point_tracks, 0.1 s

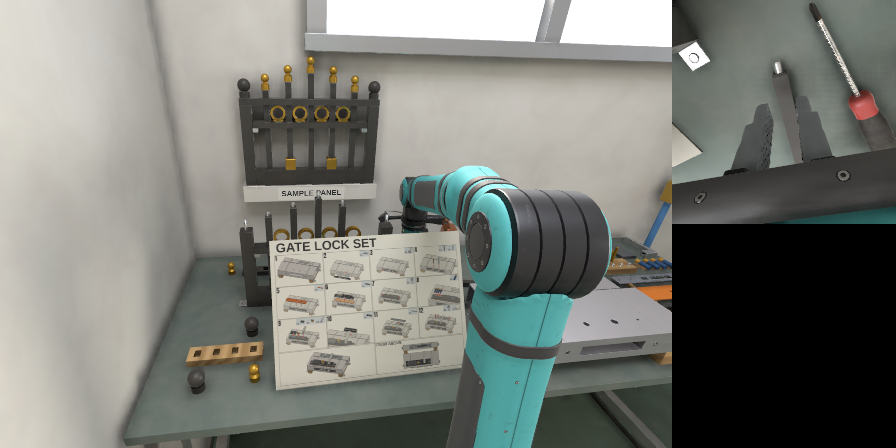R 213 115 1027, -3 89 45, 11 -44 89, 22. Base. Camera 615, 3 -90 -44
0: (411.6, 225.8, 0.973)
1: (407.0, 265.6, 1.008)
2: (406.0, 257.9, 1.046)
base: (0.000, 0.000, 0.000)

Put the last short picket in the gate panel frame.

0: (411.0, 230.0, 0.979)
1: (406.4, 269.4, 1.014)
2: (405.4, 261.7, 1.051)
